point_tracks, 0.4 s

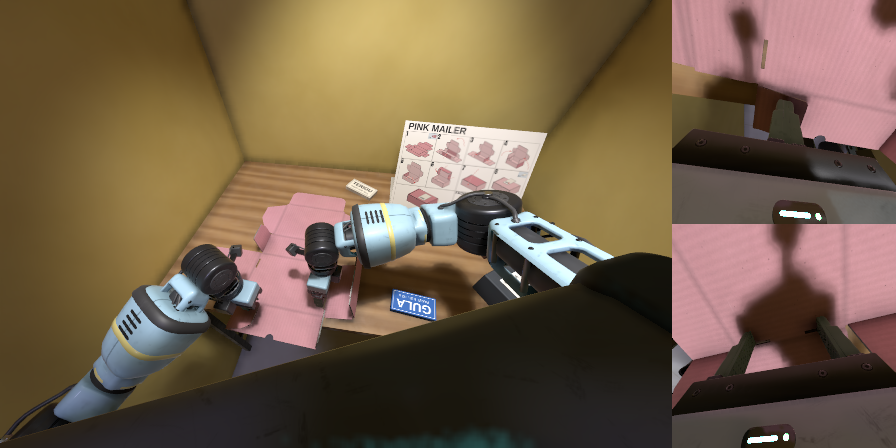R -33 176 625, -1 64 77, 24 -74 63, 85. L -230 208 575, 0 61 79, 98 16 -12, 0. Base. Camera 606, 0 -64 -76
0: (321.8, 264.7, 0.533)
1: (317.9, 304.4, 0.592)
2: (328.0, 269.9, 0.658)
10: (227.6, 286.1, 0.480)
11: (249.1, 304.9, 0.574)
12: (241.8, 303.3, 0.576)
base: (0.000, 0.000, 0.000)

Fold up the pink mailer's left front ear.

0: (323.3, 267.2, 0.541)
1: (319.7, 306.5, 0.599)
2: (329.7, 272.1, 0.665)
10: (211.8, 266.5, 0.456)
11: (240.6, 281.3, 0.560)
12: (233.2, 279.8, 0.563)
